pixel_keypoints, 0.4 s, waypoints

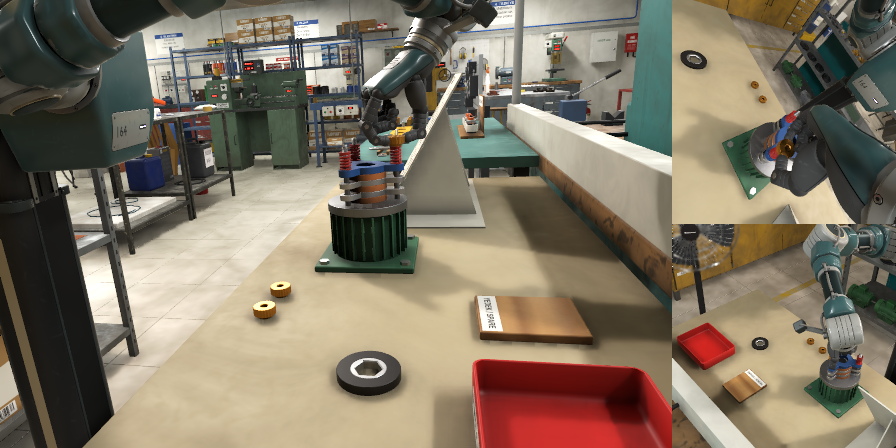R 85 -111 706, 6 96 28, -93 15 -33, 10, tips 17 29 106, 18 63 107, 6 44 69, -10 40 62, -21 40 56. Base. Camera 264, -7 -96 -28

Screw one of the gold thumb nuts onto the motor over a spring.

R557257501565386486553386515t501505498i501492498m500500495r500501496l500501497 B500500500
